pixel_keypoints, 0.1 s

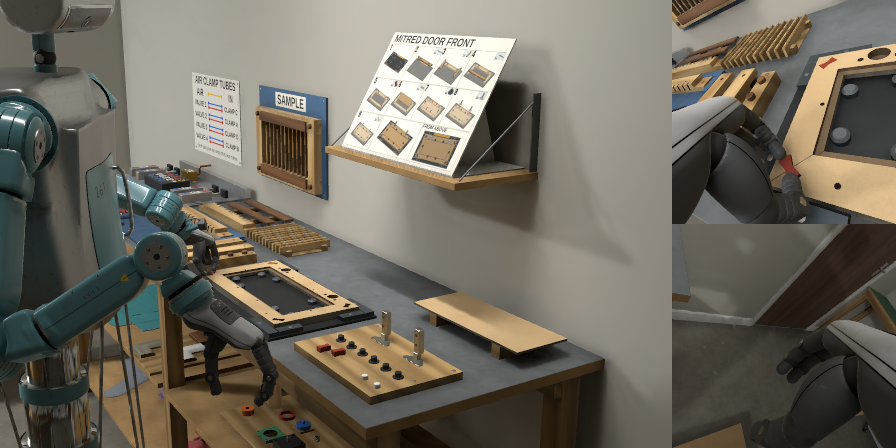R -139 237 1229, 0 97 25, 95 8 -30, 55, tips 15 12 124, 21 82 125, 4 82 126. L -305 124 2103, 24 95 18, -27 24 -93, 10, tips 18 -29 107, 18 -63 109, 7 -44 63. Base. Camera 656, 0 -97 -25

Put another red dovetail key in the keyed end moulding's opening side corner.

R400627500378740501428750499t500500500i500500500m500500500 L362505500374576502377572498t500498498i501504498m500500500 B500500500
